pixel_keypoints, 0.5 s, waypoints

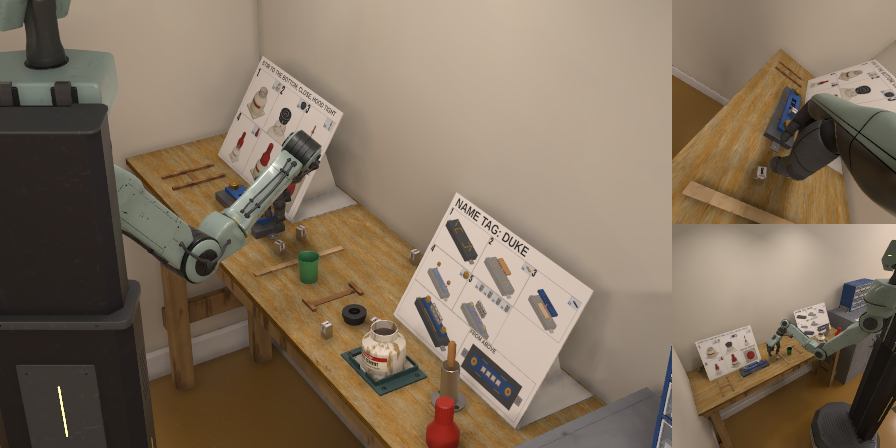R -147 -17 2512, 0 85 53, -45 -47 76, 17, tips 20 31 149, 21 82 150, 8 52 89, -13 49 80. Base. Camera 1366, 0 -86 -52

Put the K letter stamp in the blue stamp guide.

R440443496446513497437507493t500500500i500500500m500500500r500500500 B500500500
